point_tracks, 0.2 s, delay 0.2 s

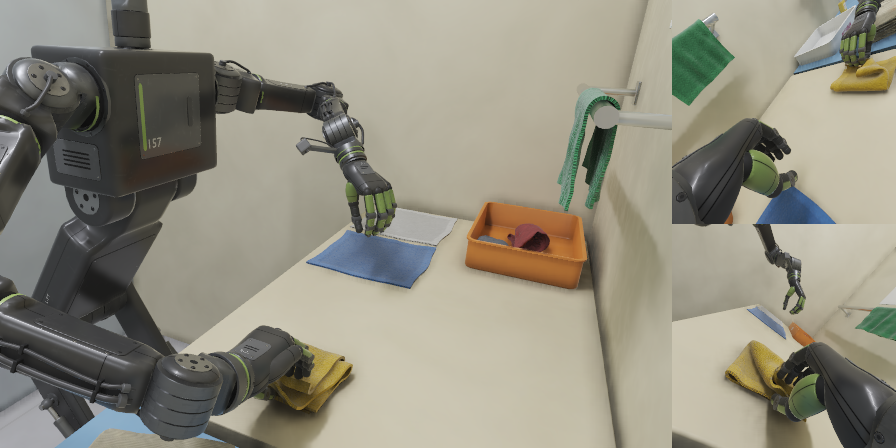R -86 218 679, 19 66 72, 41 -72 56, 23, tips 15 28 124, 21 66 125, 4 66 125, -13 66 122, -28 67 109. L 59 8 986, 4 98 19, -52 -14 84, 24, tips 15 -27 125, 21 -67 125, 4 -66 126, -12 -67 122, -28 -69 109. Base. Camera 1293, 5 -94 -34
0: (247.0, 336.2, 0.592)
1: (266.9, 392.1, 0.667)
2: (281.3, 364.7, 0.690)
3: (0.015, 0.028, 0.124)
4: (0.021, 0.066, 0.125)
5: (0.004, 0.066, 0.125)
6: (-0.013, 0.066, 0.122)
7: (-0.028, 0.067, 0.109)
10: (361.9, 168.3, 0.963)
11: (357.7, 225.5, 1.005)
12: (370.1, 228.7, 0.968)
13: (0.015, -0.027, 0.125)
14: (0.021, -0.067, 0.125)
15: (0.004, -0.066, 0.126)
16: (-0.012, -0.067, 0.122)
17: (-0.028, -0.069, 0.109)
base: (0.000, 0.000, 0.000)

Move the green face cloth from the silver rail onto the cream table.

0: (237.8, 327.4, 0.570)
1: (259.5, 386.3, 0.645)
2: (274.7, 358.2, 0.669)
5: (0.004, 0.065, 0.125)
10: (361.9, 168.3, 0.963)
11: (357.6, 225.5, 1.005)
12: (370.1, 228.7, 0.967)
13: (0.015, -0.026, 0.124)
14: (0.021, -0.067, 0.126)
